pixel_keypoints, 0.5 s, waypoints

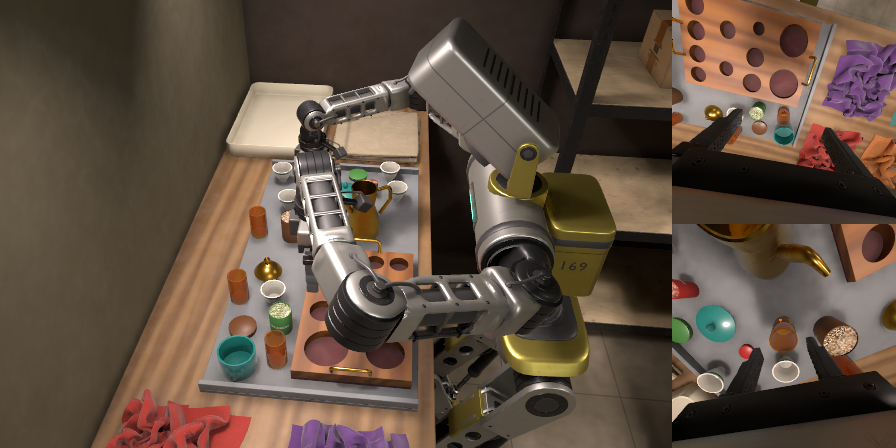R -58 -102 1571, 1 76 65, -36 61 -71, 60. L -36 72 1102, 0 76 65, -10 64 -76, 110. Base. Camera 1063, 0 -76 -65

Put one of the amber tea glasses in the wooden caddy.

R476393508483437507471462507 B499500500
